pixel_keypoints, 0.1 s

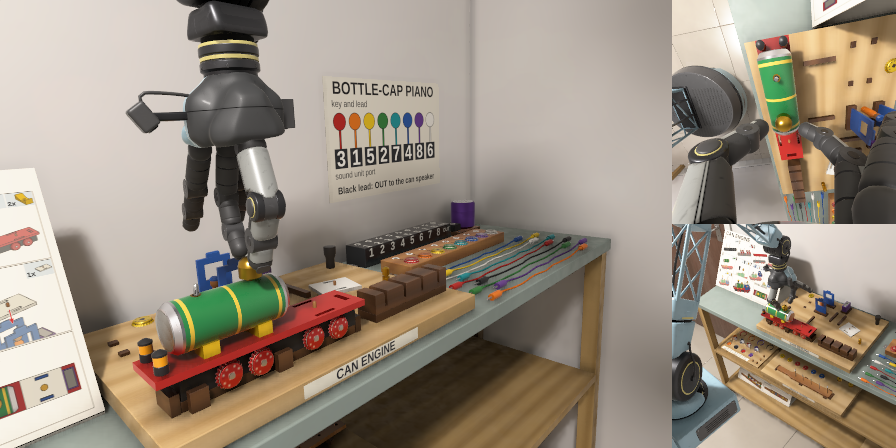R -96 22 491, 6 98 19, -51 -14 85, 40, tips 0 -33 176, 30 125 157, 0 30 178, -30 125 157. Camera 280, -6 -98 -19

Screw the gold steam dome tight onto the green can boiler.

R400360501431530521394524480t500500500i500500500m500499500r500500500
